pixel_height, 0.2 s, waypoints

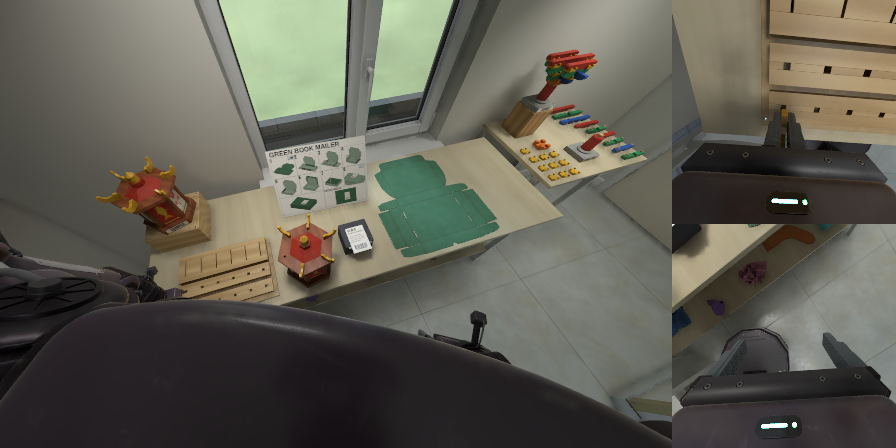R 295 685 49, 7 94 33, 97 0 -22, 110. L -542 817 157, 0 100 0, 96 0 29, 7. Base. Camera 873, 0 85 52, 100 0 0

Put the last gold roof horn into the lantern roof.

R443339189 L183303076500510500493 B500500500
